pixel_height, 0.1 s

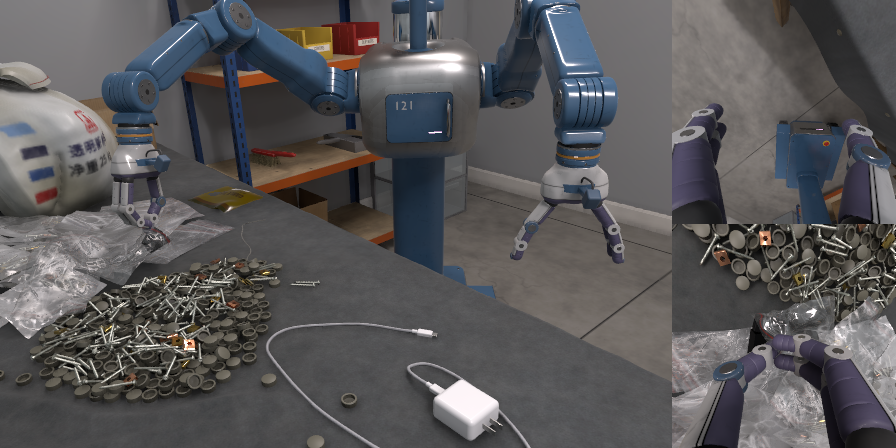R -376 358 877, -6 98 -19, -51 -20 -84, 0, tips 0 -11 148, 12 -3 137, -12 -4 137. L 340 396 752, 0 100 0, -99 0 13, 126, tips 0 75 145, 12 -74 147, -12 -74 147. Camera 450, -3 40 92, 100 7 0

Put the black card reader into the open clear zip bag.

R142222095510503494500t500503499i500497499m500497498 L565250054500500500500
